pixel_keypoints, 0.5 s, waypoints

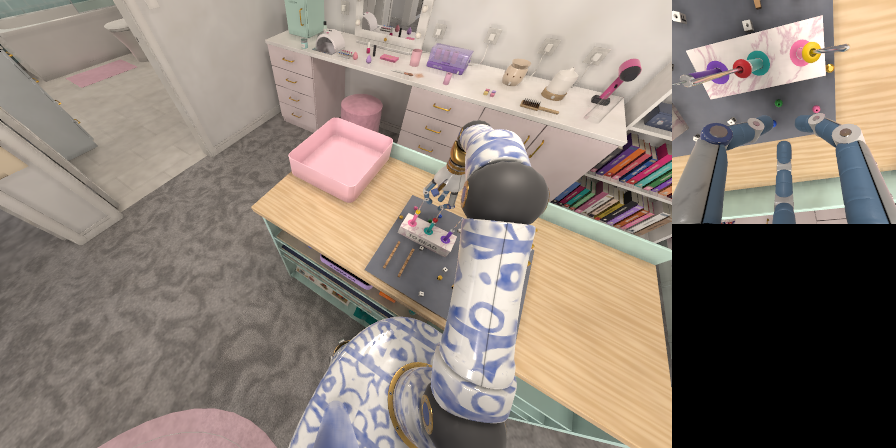R 346 -75 762, 1 57 82, -24 -80 55, 29, tips 0 -22 146, 19 11 147, -19 11 147. Base. Camera 715, 0 -56 -83

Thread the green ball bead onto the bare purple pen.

R610451584600493572593474576t500500500i500500500m501499500 B500500500
